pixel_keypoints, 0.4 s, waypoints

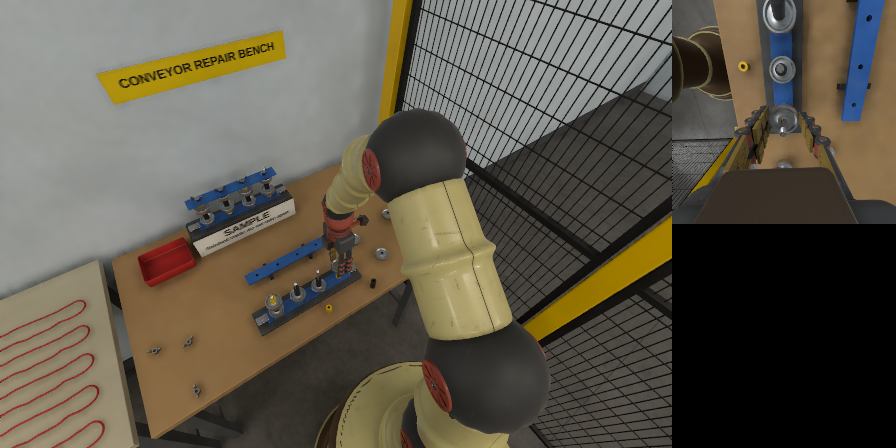R 7 124 967, 0 63 78, -54 -65 53, 47. Base. Camera 937, 0 -62 -79

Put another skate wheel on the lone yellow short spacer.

R502536533506577534497557527 B500500500
